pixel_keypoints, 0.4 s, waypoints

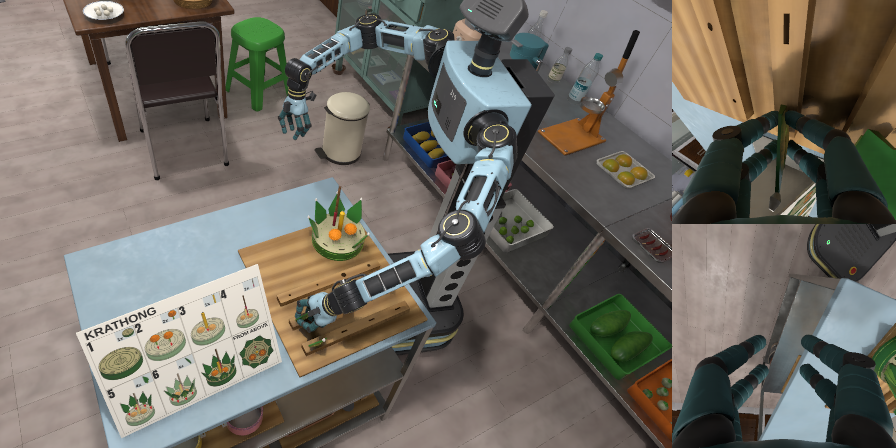R -148 -324 1756, -12 77 62, 73 49 -47, 36, tips 19 -26 131, 19 26 131, -19 26 131, -19 -26 131. L -85 257 1386, -54 36 76, 37 91 -17, 1, tips 19 7 131, 19 -10 131, -19 -8 131, -19 7 131. Base. Camera 2076, 11 -65 -75

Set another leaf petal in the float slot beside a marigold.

R460314500451355501464367499t500500499i500501500m500500500r500501500 L492616489470635491468628490t500483491i500524485m500525484r500477485 B500500500
